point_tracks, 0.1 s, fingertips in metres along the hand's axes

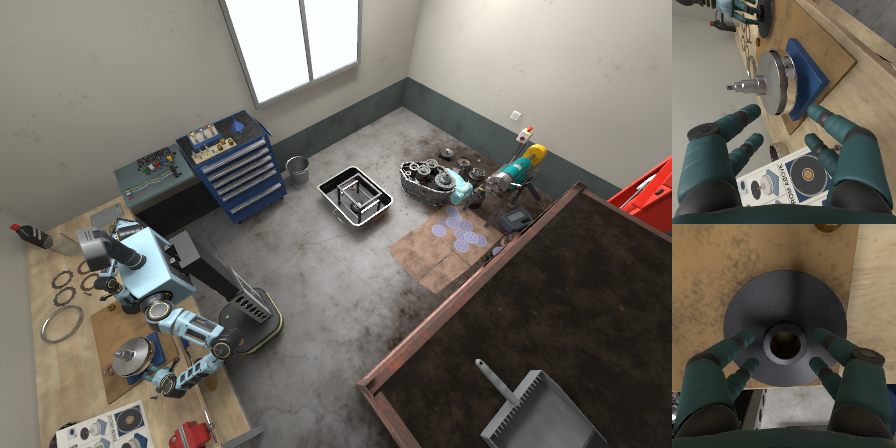R -1204 439 1473, -3 59 81, -57 -68 47, 59, tips 19 -37 131, 19 38 131, -19 38 131, -19 -37 131. L -838 685 1160, -80 3 60, 50 57 65, 48, tips 19 32 131, 19 -32 131, -19 -32 131, -19 32 131. Base. Camera 2365, -5 -54 -84
0: (117.6, 289.7, 1.376)
1: (132.5, 302.7, 1.455)
2: (130.0, 291.9, 1.491)
3 thumb: (0.019, -0.037, 0.131)
4 index: (0.019, 0.038, 0.131)
5 middle: (-0.019, 0.038, 0.131)
6 ring: (-0.019, -0.037, 0.131)
10: (165.2, 379.0, 1.089)
11: (161.9, 371.5, 1.182)
12: (147.8, 368.8, 1.138)
13 thumb: (0.019, 0.032, 0.131)
14 index: (0.019, -0.032, 0.131)
15 middle: (-0.019, -0.032, 0.131)
16 ring: (-0.019, 0.032, 0.131)
base: (0.000, 0.000, 0.000)

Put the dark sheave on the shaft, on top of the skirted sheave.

0: (120.1, 290.5, 1.390)
1: (134.6, 302.8, 1.471)
2: (132.3, 293.2, 1.503)
3 thumb: (0.019, -0.031, 0.131)
4 index: (0.019, 0.032, 0.131)
5 middle: (-0.019, 0.032, 0.131)
6 ring: (-0.019, -0.031, 0.131)
13 thumb: (0.019, 0.033, 0.131)
14 index: (0.019, -0.031, 0.131)
16 ring: (-0.019, 0.033, 0.131)
